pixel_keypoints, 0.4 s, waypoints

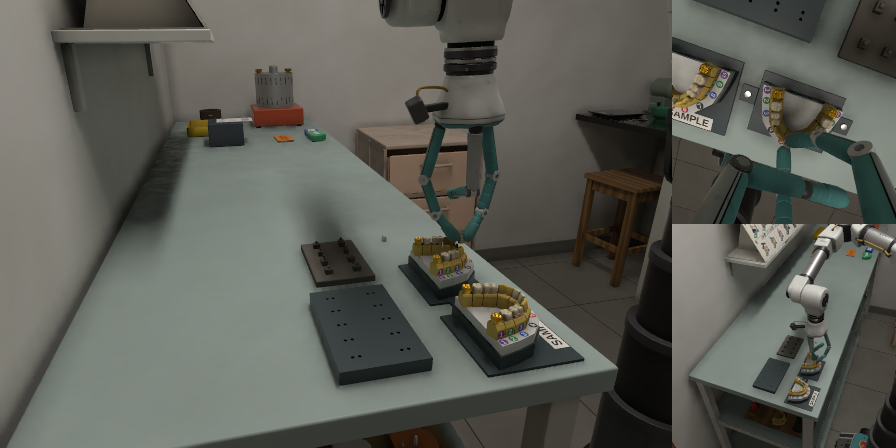R 167 13 629, 5 93 35, -4 -35 94, 34, tips 0 54 154, 7 5 200, -7 4 200. Base. Camera 311, -1 -93 -36

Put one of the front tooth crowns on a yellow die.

R628388504629532509619511502t500500500i497500499m503500499 B500500500
